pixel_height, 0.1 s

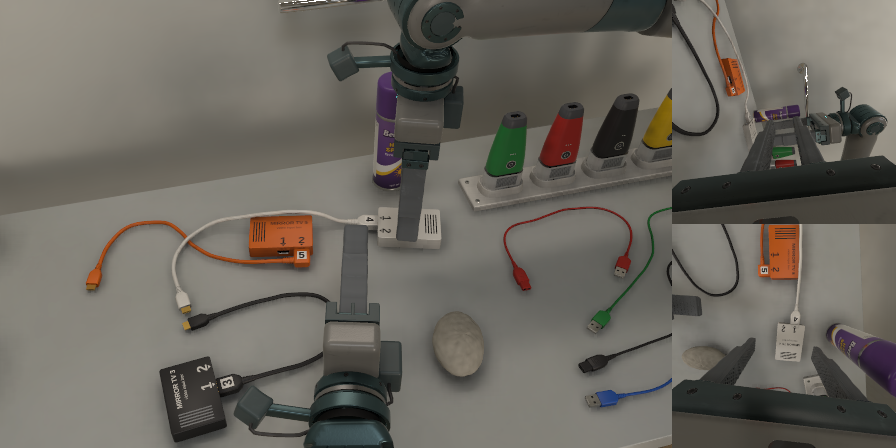R 89 590 614, 0 100 0, 12 0 99, 98. L 20 546 491, 5 0 100, 0 -100 0, 32. Camera 662, 0 72 70, 100 0 0

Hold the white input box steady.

R413200069500495500500 L363246115500501500500
